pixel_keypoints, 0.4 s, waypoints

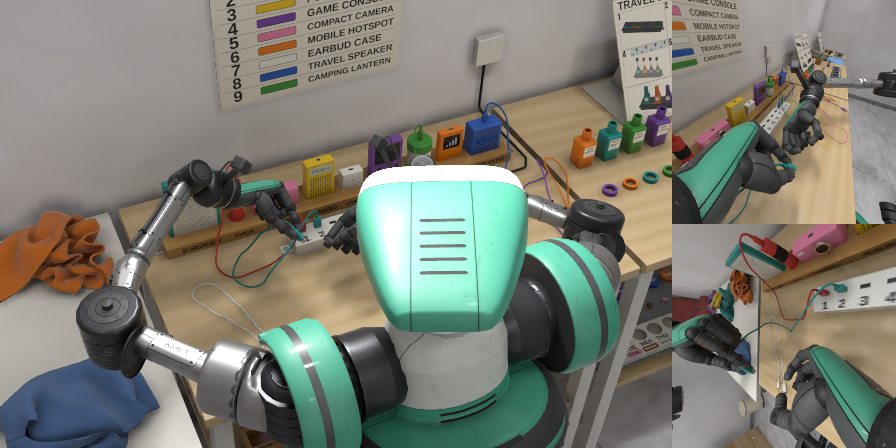R -2 37 1714, -50 59 -63, -59 30 75, 10, tips 18 29 106, 18 65 108, 6 43 74, -10 40 66, -22 39 60. L -75 9 1685, 60 76 25, -43 57 -70, 0, tips 14 -36 125, 16 -54 126, 6 -44 67, -10 -41 60, -21 -40 54. Base. Camera 1324, 1 -74 -67

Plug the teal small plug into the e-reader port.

R518451500502517503488522504t500499500i501500500m500500500r500500500l500500500 L385383491415466507418454511t502490497i502510497m500500499r500500499l500500500 B500500500
